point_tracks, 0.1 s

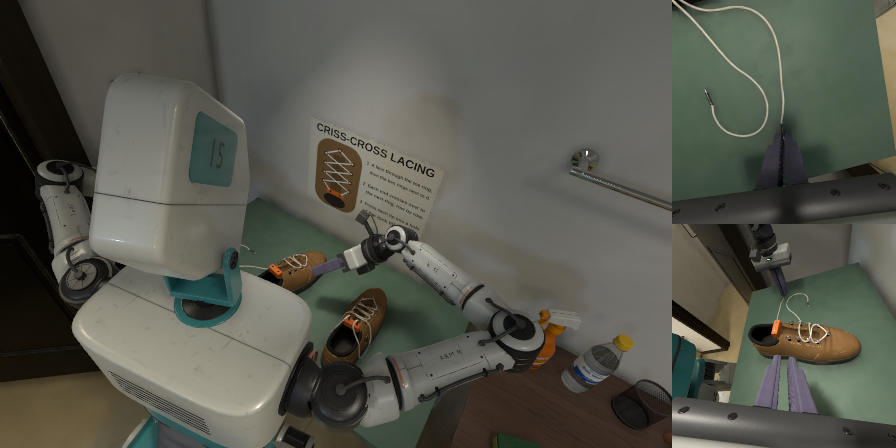R -44 123 969, -75 34 57, 55 -17 82, 12. L -410 92 1176, -9 73 68, -65 47 -59, 4. Base. Camera 924, 9 -72 -68
0: (353.1, 256.2, 0.900)
1: (314.9, 270.7, 0.956)
2: (321.9, 267.4, 0.982)
10: (203.4, 224.7, 1.095)
11: (205.9, 253.3, 1.169)
12: (212.3, 249.4, 1.184)
base: (0.000, 0.000, 0.000)

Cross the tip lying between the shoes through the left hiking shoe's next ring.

0: (353.1, 256.2, 0.900)
1: (314.9, 270.7, 0.955)
2: (321.9, 267.4, 0.982)
10: (201.5, 223.5, 1.099)
11: (201.1, 253.8, 1.167)
12: (213.3, 246.5, 1.194)
